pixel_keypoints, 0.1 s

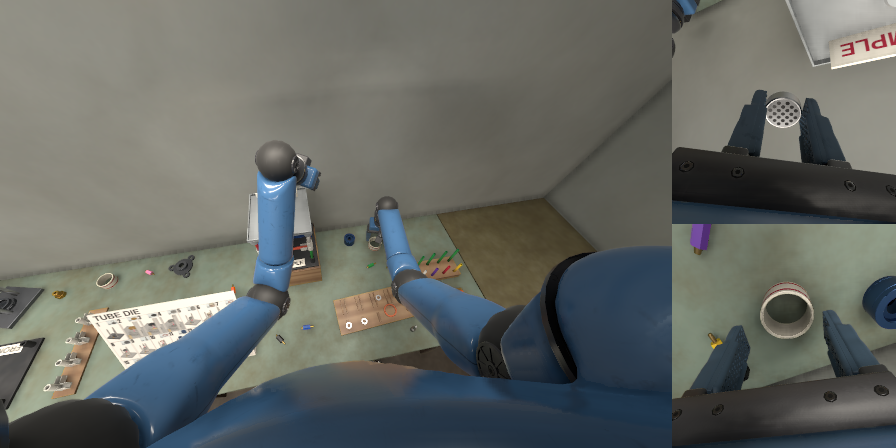R 182 61 987, 0 55 84, -100 -7 5, 73. L -78 -123 641, 14 -2 99, -93 -34 12, 34. Base. Camera 902, 0 -59 -81

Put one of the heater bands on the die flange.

R545497500 L438413487447423488462427492 B500500500
